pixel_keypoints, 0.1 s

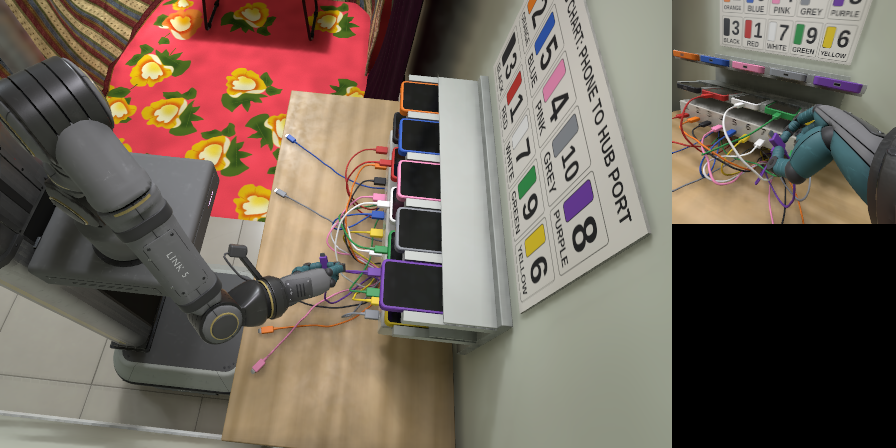R -15 73 727, 29 -20 94, 95 -4 -30, 3, tips 16 27 90, 17 48 92, 5 38 53. Base. Camera 832, 4 -46 -89

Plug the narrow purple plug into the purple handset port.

R456584519463555520472551527t501507497i500493496m500500500
